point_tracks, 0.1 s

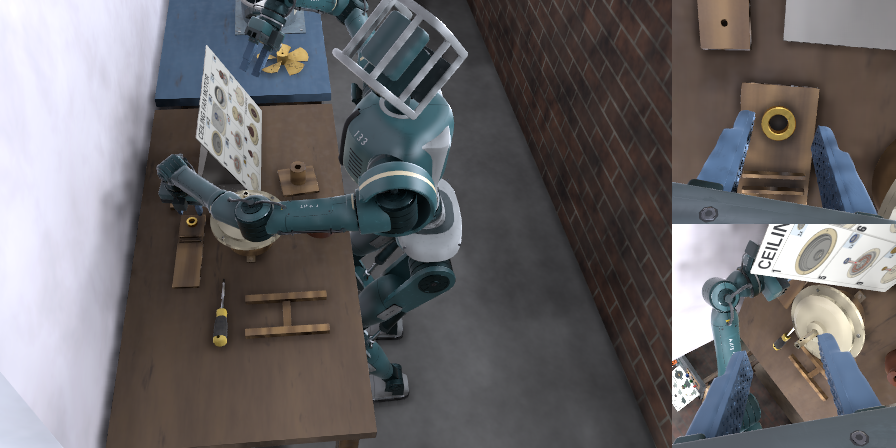R -222 -402 1615, -42 89 15, 39 2 92, 50. L -405 -38 1729, 0 46 89, 100 7 -4, 44. Base. Camera 1371, 3 -64 -76
0: (268.3, 24.5, 1.596)
1: (242.5, 64.7, 1.583)
2: (256.3, 71.5, 1.647)
10: (179.6, 187.1, 1.622)
11: (200.5, 210.0, 1.727)
12: (177.9, 208.4, 1.730)
base: (0.000, 0.000, 0.000)

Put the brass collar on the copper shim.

0: (268.2, 24.6, 1.596)
1: (242.5, 64.7, 1.583)
2: (256.3, 71.5, 1.647)
10: (179.7, 192.3, 1.635)
11: (200.4, 214.7, 1.740)
12: (178.0, 213.1, 1.742)
